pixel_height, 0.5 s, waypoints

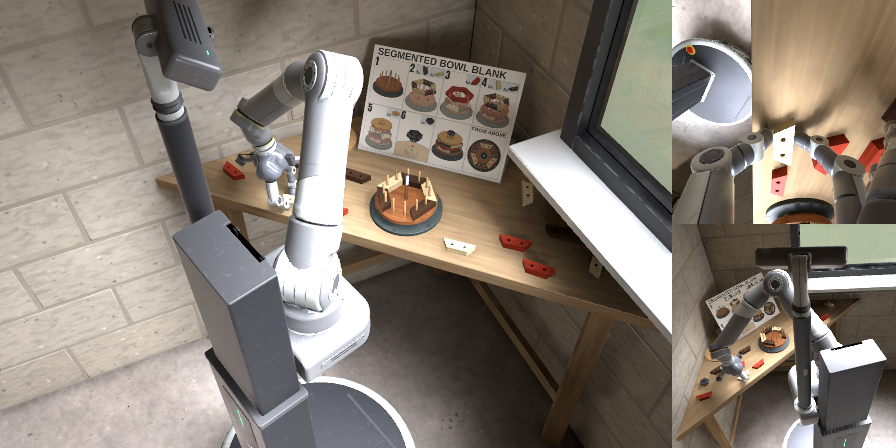R -205 1329 1286, 23 97 -5, 31 -3 95, 26, tips 0 -26 176, 30 124 157, 0 23 178, -30 125 157. Base. Camera 1355, -4 75 66, 100 6 0

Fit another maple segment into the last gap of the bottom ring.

R289191042501506500480t500529488i500491507m500459478r500491507 B500500500
